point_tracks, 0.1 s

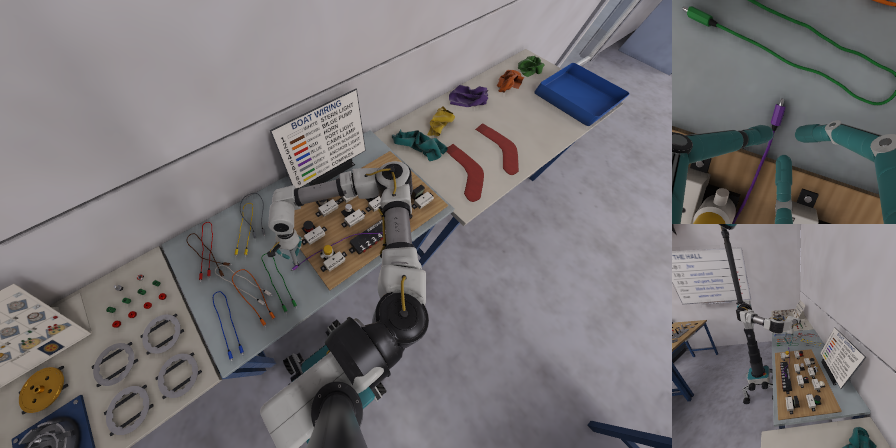R -174 135 1091, -2 53 85, -42 -78 47, 24, tips 0 -18 200, 16 9 199, -16 9 199. Base. Camera 1101, 0 -46 -89
0: (287.8, 242.7, 0.989)
1: (293.5, 261.2, 1.081)
2: (289.8, 252.2, 1.101)
3: (0.000, -0.018, 0.200)
4: (0.016, 0.009, 0.199)
5: (-0.016, 0.009, 0.199)
base: (0.000, 0.000, 0.000)

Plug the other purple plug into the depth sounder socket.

0: (290.5, 241.0, 0.995)
1: (294.0, 261.3, 1.081)
2: (292.3, 251.8, 1.105)
3: (0.000, -0.019, 0.200)
4: (0.015, 0.009, 0.199)
